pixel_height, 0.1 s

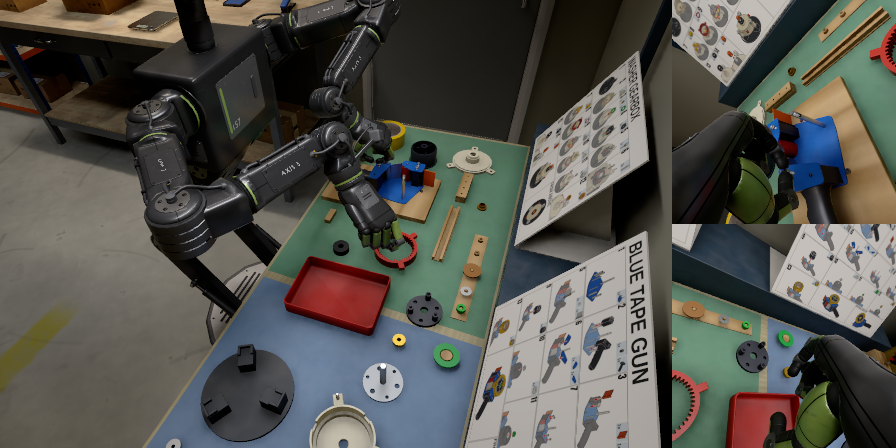R 37 648 600, -1 100 0, 67 0 -75, 27, tips 16 18 107, 16 76 108, 6 43 74, -10 40 66, -21 39 59. L 56 690 919, 5 96 27, -99 1 16, 0, tips 17 -34 107, 19 -53 108, 6 -45 65, -10 -42 57, -22 -41 52. Base. Camera 799, -5 70 71, 100 7 0

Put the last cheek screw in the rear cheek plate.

R376241151500500500499t500500500i500500500m500500500r500500500l500500500 L375165097500500501500t500495498i501505497m500501500r500500500l501500501 B500500500
